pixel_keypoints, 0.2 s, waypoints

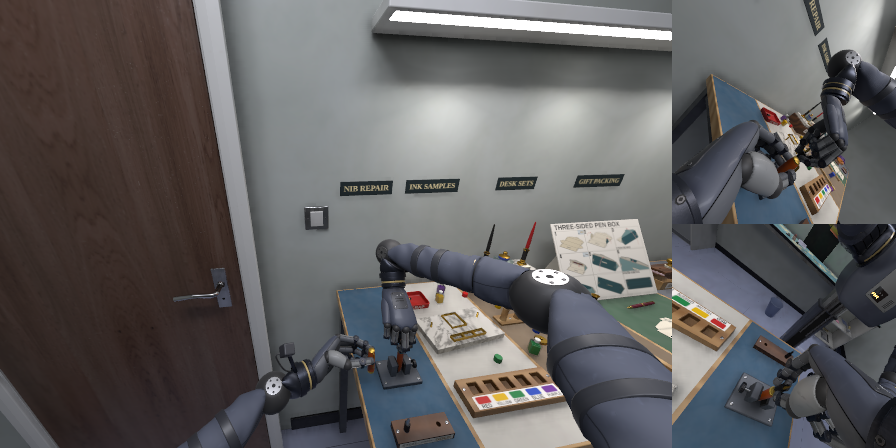R 164 294 572, 1 93 37, 7 36 -93, 5, tips 15 36 124, 24 55 126, 6 56 125, -10 40 65, -21 39 59. L 77 310 546, 99 9 -9, -11 36 -93, 12, tips 15 -32 124, 21 -58 125, 4 -59 125, -12 -57 121, -27 -55 109. Base. Camera 592, 0 -93 -36

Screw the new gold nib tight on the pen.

R569617500565671492564679506t502512496i498495498m500496498r500500497l501500497 L482683500531698510531687490t501489497i499508498m500503499r500501499l500500500 B500500500
